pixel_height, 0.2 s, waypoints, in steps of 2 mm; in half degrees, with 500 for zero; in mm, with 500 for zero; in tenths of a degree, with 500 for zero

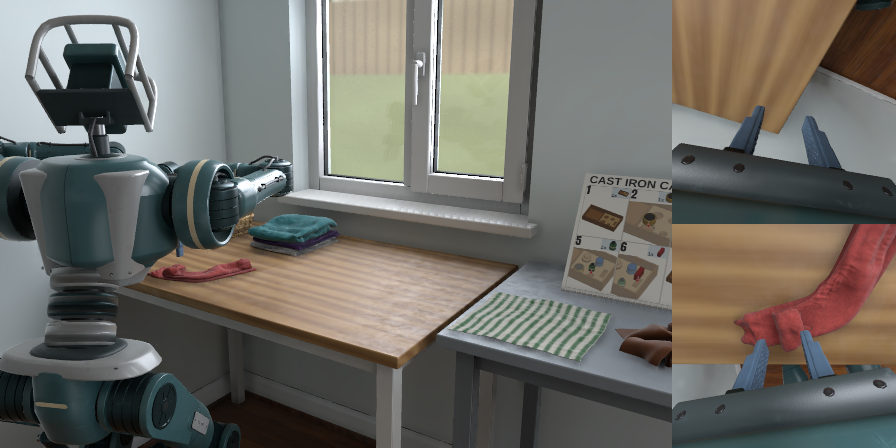R -446 458 1562, -1 100 0, 93 0 -37, 40. L -651 406 1654, -24 96 12, -44 1 -90, 47. Base. Camera 1291, 0 24 97, 100 1 0

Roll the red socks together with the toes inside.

R170250417500500500500 L105224443 B500500500
